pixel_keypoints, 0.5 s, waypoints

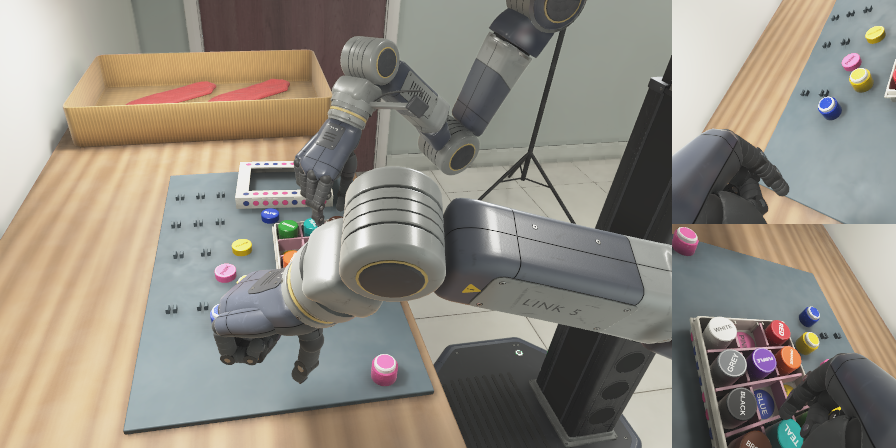R -8 -20 808, -3 82 58, -58 46 -67, 24, tips 15 20 124, 15 74 125, 6 44 73, -10 40 63, -22 39 58. L -59 133 508, -3 82 58, 86 31 -40, 24, tips 15 -20 124, 15 -74 125, 7 -44 74, -10 -41 66, -21 -39 60. Base. Camera 513, 3 -82 -57

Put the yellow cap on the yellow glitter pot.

R399399471416492476393514470t500500500i500500500m500500502r500500504l501500501 L433561500459714498421684502t500500500i500501500m500500500r500500499l500500500 B500500500
